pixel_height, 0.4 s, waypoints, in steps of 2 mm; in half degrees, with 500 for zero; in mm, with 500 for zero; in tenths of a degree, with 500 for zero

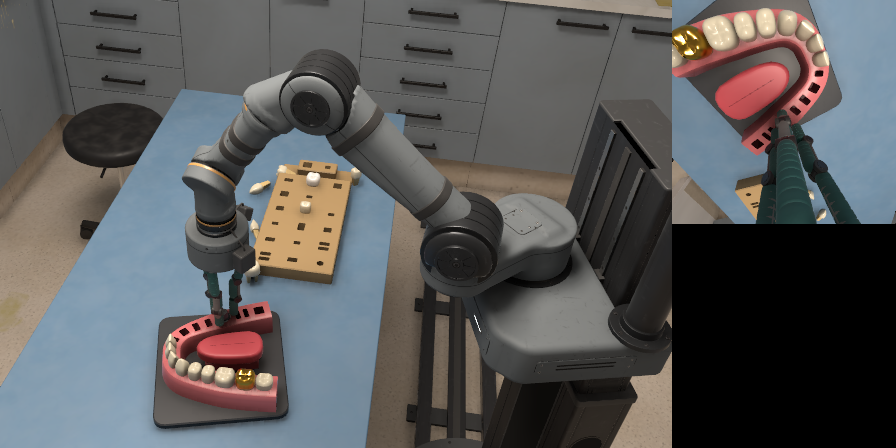R -150 946 881, 0 100 0, -94 0 -34, 24. Base. Camera 1869, 3 64 77, 100 -5 0

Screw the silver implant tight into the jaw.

R222309461500500500476 B500500500
